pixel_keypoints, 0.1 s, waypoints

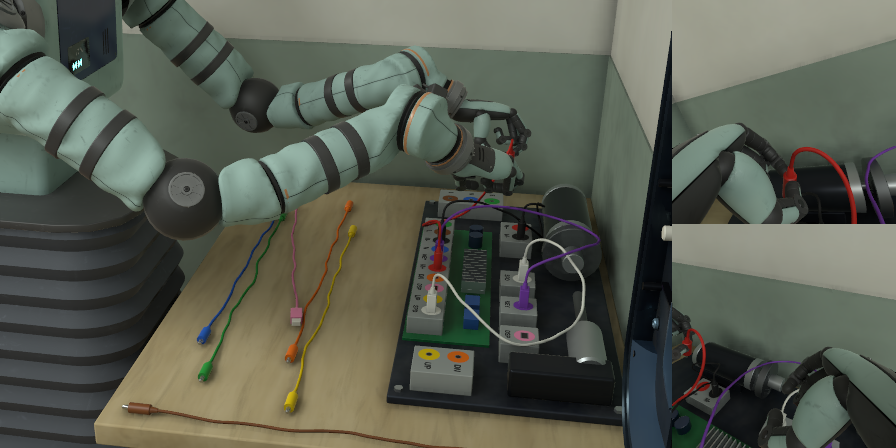R 203 -45 1280, 8 48 88, 99 5 -11, 11, tips 15 22 91, 15 56 92, 5 36 62. L 267 -99 1433, 38 92 -7, -91 36 -22, 4, tips 16 -26 91, 16 -46 92, 6 -38 52. Base. Camera 1484, 1 -92 -40

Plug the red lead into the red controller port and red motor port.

R661380498647448499667450499t500500500m500500500 L646301506672410503682404503t501489495i502510494m500500500 B500500500
